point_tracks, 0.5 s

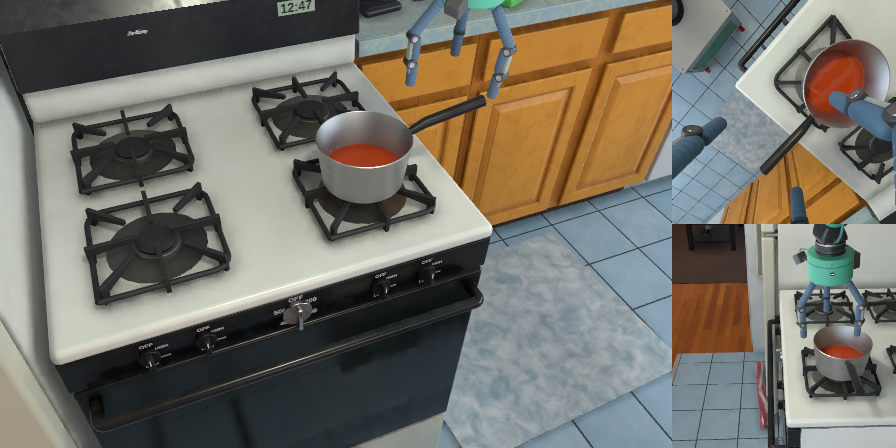R 182 -229 958, -5 69 72, -95 20 -26, 128. Camera 1644, 1 -73 -69
0: (466.5, 4.5, 0.872)
1: (492.3, 70.8, 0.977)
2: (407.9, 83.8, 0.939)

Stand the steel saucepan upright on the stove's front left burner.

0: (488.4, 36.6, 0.869)
1: (491.1, 98.1, 0.984)
2: (417.1, 87.3, 0.956)
